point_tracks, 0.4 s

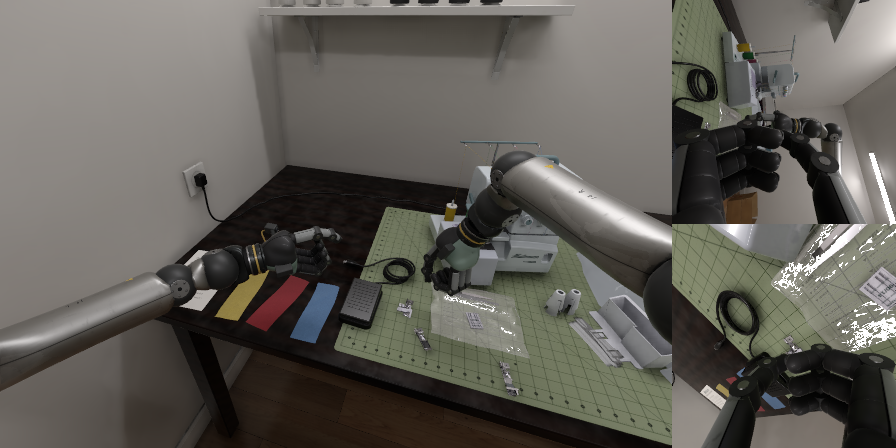R 217 122 728, -32 66 68, 50 73 -47, 0, tips 0 0 145, 23 11 108, 0 11 108, -23 11 109. L -5 32 662, 94 -23 25, 0 -73 -69, 0, tips 0 0 145, 23 -11 108, 0 -11 109, -23 -11 108. Camera 594, 0 -84 -55
0: (460.1, 243.9, 0.646)
1: (426.6, 272.4, 0.732)
2: (432.2, 279.4, 0.723)
3: (0.000, 0.000, 0.145)
4: (0.023, 0.011, 0.108)
5: (0.000, 0.011, 0.108)
6: (-0.023, 0.011, 0.109)
10: (276.0, 253.1, 0.632)
11: (332.6, 235.1, 0.655)
12: (332.7, 241.7, 0.668)
13: (0.000, 0.000, 0.145)
14: (0.023, -0.011, 0.108)
15: (0.000, -0.011, 0.109)
16: (-0.023, -0.011, 0.108)

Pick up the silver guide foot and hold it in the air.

0: (460.1, 243.8, 0.646)
1: (426.6, 272.4, 0.732)
2: (432.2, 279.4, 0.723)
5: (0.000, 0.012, 0.108)
10: (276.0, 253.1, 0.632)
11: (332.5, 215.7, 0.618)
12: (332.7, 258.4, 0.705)
13: (0.000, 0.066, 0.149)
14: (0.023, -0.098, 0.133)
15: (0.000, -0.071, 0.148)
16: (-0.023, -0.091, 0.138)
